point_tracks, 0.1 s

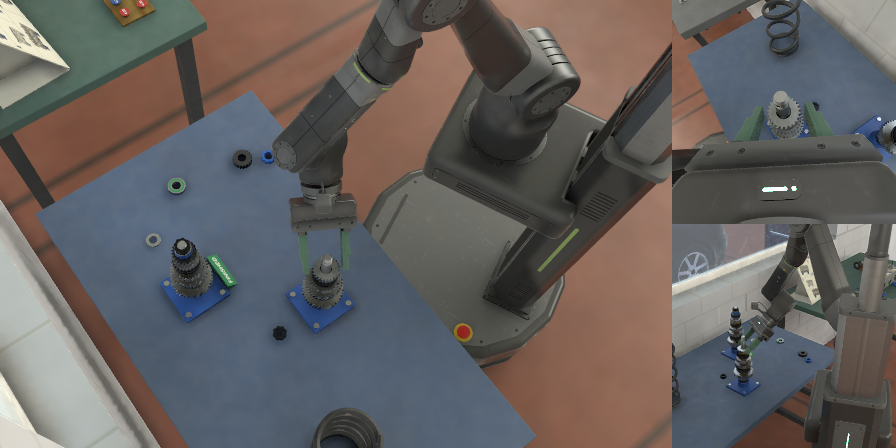R -18 70 1296, 4 93 37, -99 9 -12, 58. Base. Camera 1397, 7 -41 -91
0: (321.1, 198.5, 1.252)
1: (346.5, 260.9, 1.301)
2: (302.3, 265.3, 1.291)
base: (0.000, 0.000, 0.000)

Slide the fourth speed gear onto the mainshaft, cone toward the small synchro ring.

0: (318.9, 182.0, 1.251)
1: (344.4, 245.1, 1.299)
2: (300.2, 249.4, 1.290)
